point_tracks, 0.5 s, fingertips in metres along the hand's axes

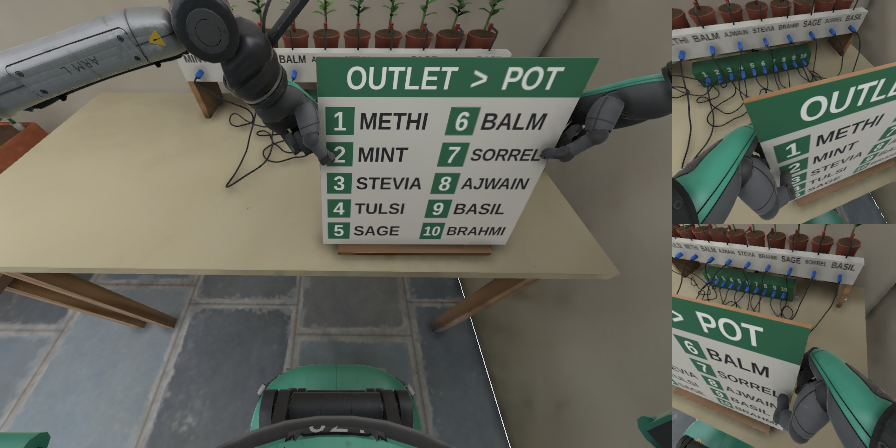R 318 -107 369, -52 71 48, 0 -56 83, 0, tips 17 34 107, 19 50 107, 6 44 64, -10 41 57, -21 40 52. L -5 -102 375, 50 74 46, -1 53 -85, 0, tips 17 -32 108, 20 -49 107, 6 -46 69, -10 -41 57, -21 -41 52. Base. Head 0 43. Camera 410, 0 -57 -82
0: (616.9, 81.1, 0.312)
1: (538.6, 158.3, 0.361)
2: (529.7, 154.4, 0.378)
3 thumb: (0.017, 0.034, 0.107)
4 index: (0.019, 0.050, 0.107)
5 middle: (0.006, 0.044, 0.064)
6 ring: (-0.010, 0.041, 0.057)
7 little: (-0.021, 0.040, 0.052)
10: (288.1, 85.6, 0.320)
11: (331.5, 162.1, 0.367)
12: (331.8, 158.4, 0.384)
13 thumb: (0.017, -0.032, 0.108)
14 index: (0.020, -0.049, 0.107)
15 middle: (0.006, -0.046, 0.069)
16 ring: (-0.010, -0.041, 0.057)
17 little: (-0.021, -0.041, 0.052)
base: (0.000, 0.000, 0.000)
head: (0.001, 0.750)

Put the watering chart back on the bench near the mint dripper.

0: (630.3, 65.8, 0.297)
1: (547.1, 148.6, 0.346)
2: (537.4, 144.9, 0.362)
3 thumb: (0.020, 0.051, 0.094)
4 index: (0.024, 0.029, 0.089)
5 middle: (0.006, 0.045, 0.064)
6 ring: (-0.011, 0.042, 0.056)
7 little: (-0.022, 0.042, 0.051)
10: (287.0, 71.7, 0.306)
11: (332.0, 153.2, 0.353)
12: (332.2, 149.8, 0.370)
13 thumb: (0.020, -0.051, 0.094)
14 index: (0.025, -0.028, 0.088)
15 middle: (0.006, -0.046, 0.066)
16 ring: (-0.011, -0.042, 0.056)
17 little: (-0.021, -0.042, 0.051)
